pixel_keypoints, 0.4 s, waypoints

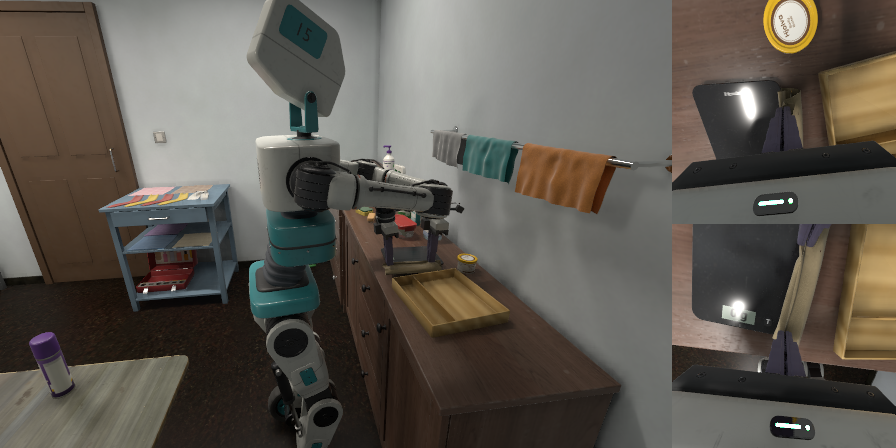R 200 140 1187, 13 93 35, 13 33 -93, 2. L 358 129 1194, 2 94 35, 13 35 -93, 2. Base. Camera 588, -2 -94 -35

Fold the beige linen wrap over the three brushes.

R551508488552551484553553493 L597503491597552487593546496 B500500500
